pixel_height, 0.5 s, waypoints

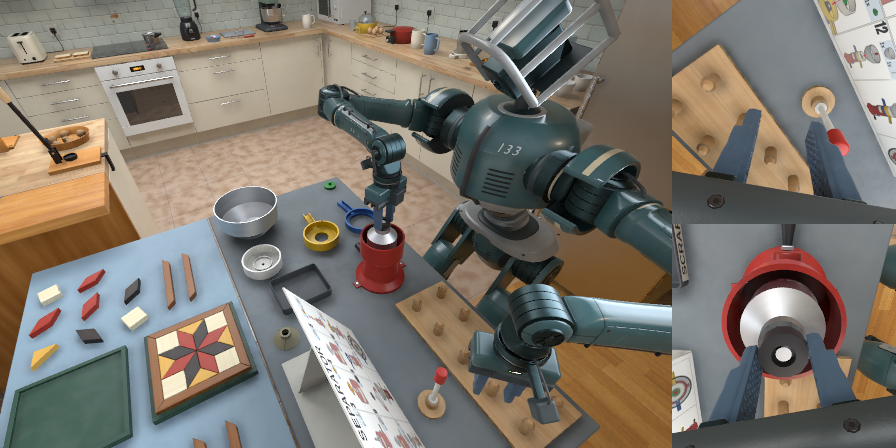R 106 566 690, 0 100 -1, 71 1 70, 37. L 239 576 253, -1 100 0, -96 -1 29, 38. Base. Camera 779, -2 64 77, 100 4 0

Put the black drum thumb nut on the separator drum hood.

R382220213501476501515 L492389202 B500500500
